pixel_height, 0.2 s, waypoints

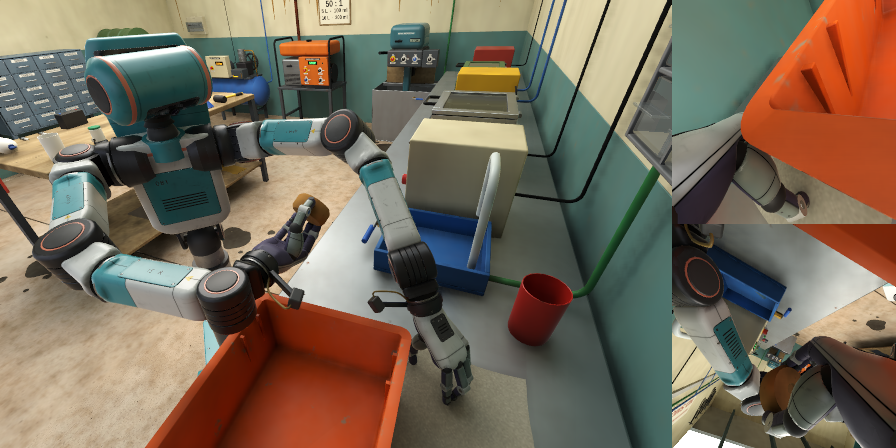R -55 312 496, 47 -57 67, 9 79 60, 61, tips 14 10 123, 21 85 123, 4 85 123, -13 81 119, -28 82 106. L 153 581 329, -6 100 -3, -54 -1 84, 74, tips 15 -3 122, 21 -92 122, 4 -92 123, -12 -93 120, -28 -92 103. Camera 596, -3 56 83, 100 4 0

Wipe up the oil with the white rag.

R313212284500500500485t500524495i499488501m500491499r501498500l500500500 L429377013500500501490t500495500i500505501m500505500r500504500l500504502
